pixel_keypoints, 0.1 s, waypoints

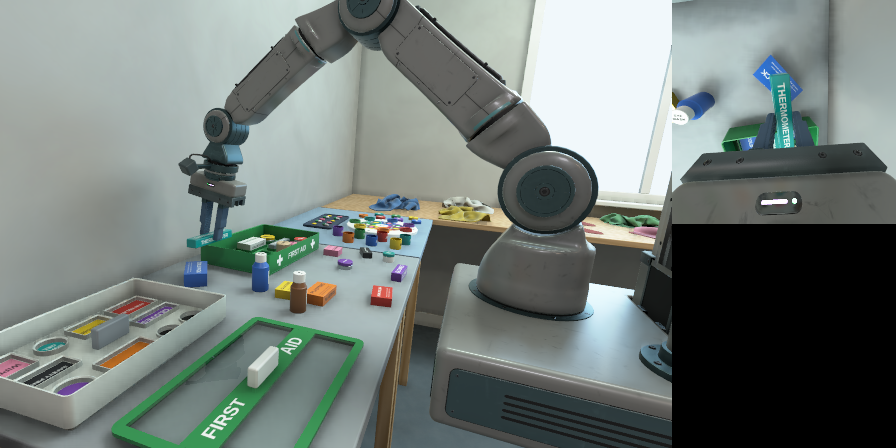R -268 17 817, -22 94 25, -91 -29 30, 24. Base. Camera 1097, 6 -98 -20

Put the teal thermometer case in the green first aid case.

R408428567406507568391500562 B500500500
